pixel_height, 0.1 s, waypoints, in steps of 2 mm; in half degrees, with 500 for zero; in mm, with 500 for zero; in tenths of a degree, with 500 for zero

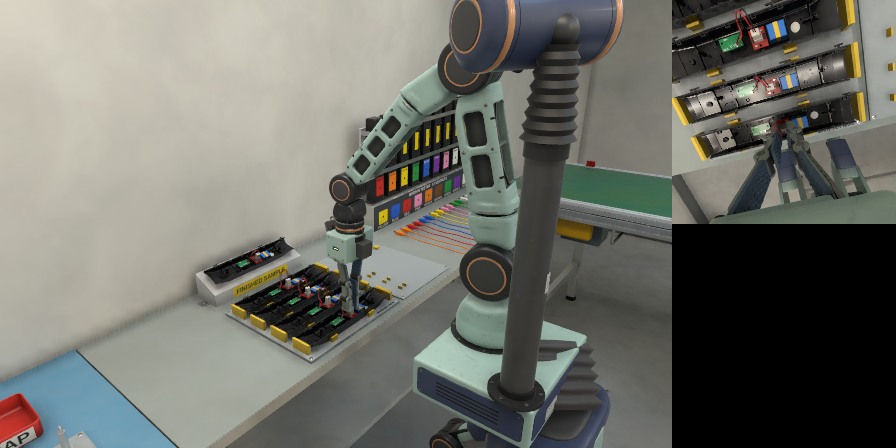R 14 593 996, -2 100 -1, 68 2 74, 10. Base. Camera 1448, -1 37 93, 100 3 0

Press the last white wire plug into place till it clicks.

R350301427500500500505 B500500500
